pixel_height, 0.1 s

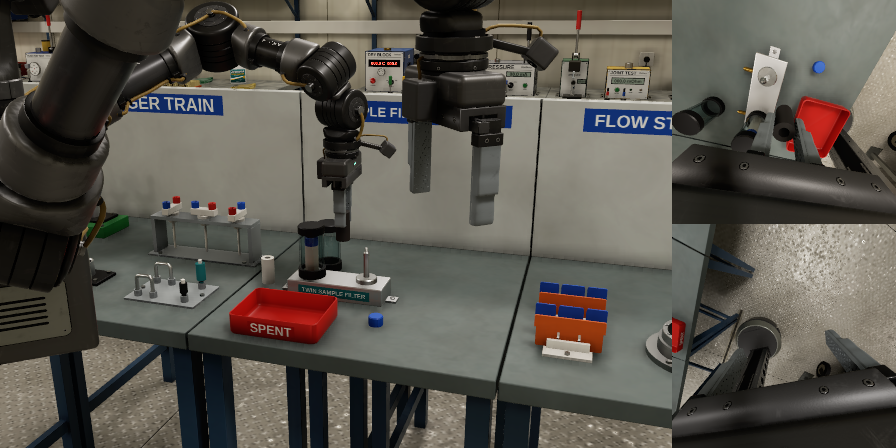R 107 191 677, 0 100 0, 36 0 -93, 110. L 7 410 1303, 0 100 0, -28 0 -96, 26. Base. Camera 591, 0 31 95, 100 2 0

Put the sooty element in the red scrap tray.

R448194399 L315233161500541500497 B500500500
